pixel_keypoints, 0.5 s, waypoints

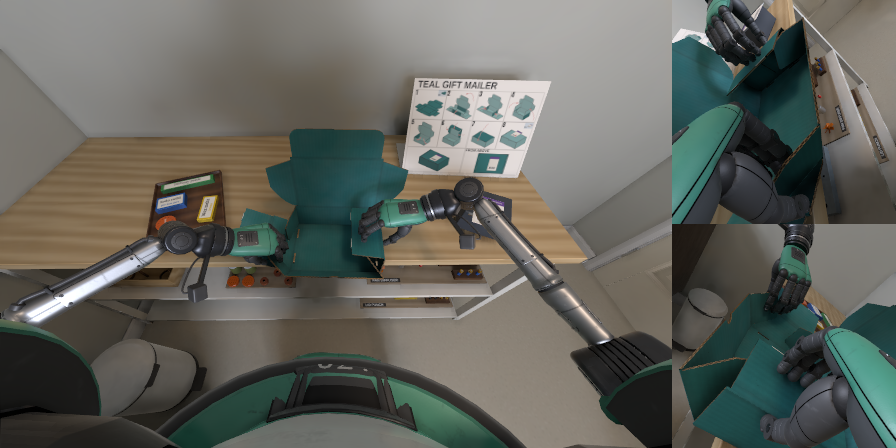R 100 38 559, -35 55 76, -94 -22 -27, 45, tips 15 17 124, 20 77 125, 4 77 125, -12 77 122, -27 80 109. L -150 85 563, 13 41 90, -96 28 1, 24, tips 15 -13 125, 21 -53 126, 4 -52 126, -13 -54 122, -28 -55 110. Base. Head 2 50. Camera 561, 0 -60 -80

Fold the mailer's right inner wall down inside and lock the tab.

R565480505548526501528519506t501503500i501500501m500498500r500500500l500500500 L420523508437550505444547505t503459489i498522490m501511495r500507500l500506500 B500500500
